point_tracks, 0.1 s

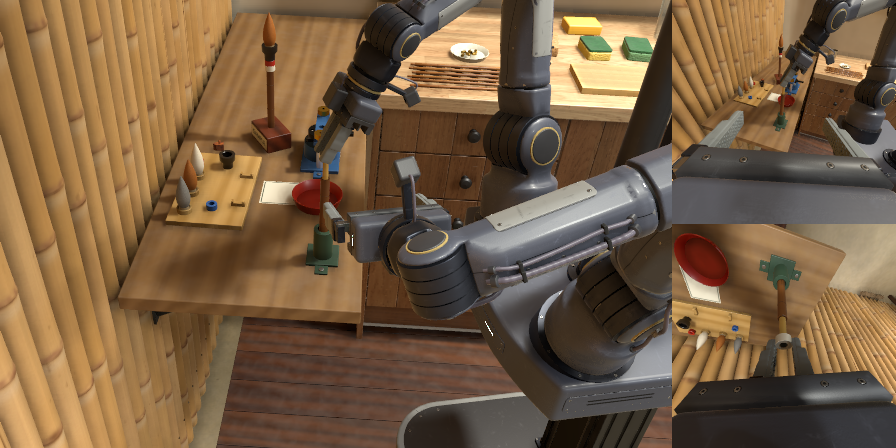R -18 -121 1180, -47 77 43, 30 60 -74, 21. L 50 -20 901, -22 -31 92, 97 -10 20, 110. Base. Camera 860, 4 -79 -61
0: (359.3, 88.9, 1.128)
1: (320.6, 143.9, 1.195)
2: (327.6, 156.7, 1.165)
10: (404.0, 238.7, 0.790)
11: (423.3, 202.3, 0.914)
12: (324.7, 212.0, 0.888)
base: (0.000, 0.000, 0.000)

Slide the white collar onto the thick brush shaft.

0: (359.1, 92.0, 1.131)
1: (322.2, 149.9, 1.190)
2: (325.7, 156.2, 1.175)
10: (403.9, 238.8, 0.790)
11: (423.2, 202.3, 0.914)
12: (324.6, 212.1, 0.888)
